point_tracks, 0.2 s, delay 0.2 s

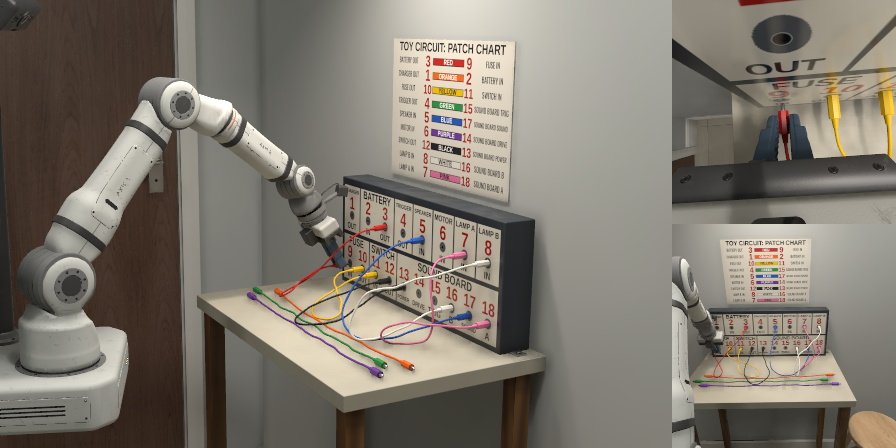R 6 86 2217, 43 80 41, 48 18 -86, 12. Base. Camera 592, 1 -98 -20
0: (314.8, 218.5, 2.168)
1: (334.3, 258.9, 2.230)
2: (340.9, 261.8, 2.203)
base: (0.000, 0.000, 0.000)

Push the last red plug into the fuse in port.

0: (320.4, 217.7, 2.175)
1: (340.9, 258.5, 2.233)
2: (345.1, 260.3, 2.215)
